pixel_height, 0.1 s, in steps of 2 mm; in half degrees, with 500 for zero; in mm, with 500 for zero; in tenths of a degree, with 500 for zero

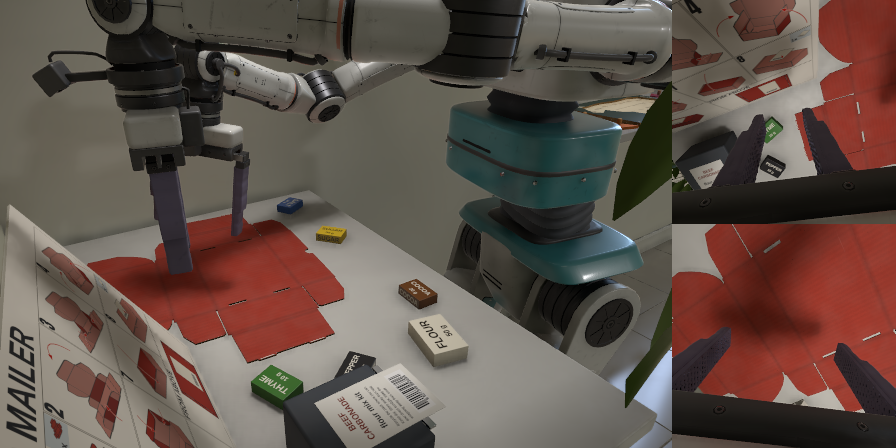R -240 332 724, -14 99 -5, 97 13 -21, 128. L -184 255 472, 0 100 0, -32 0 95, 46. Base. Camera 1256, -1 43 90, 100 2 0

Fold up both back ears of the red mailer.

R195217461498506499500 L179251497501499501500 B500500500
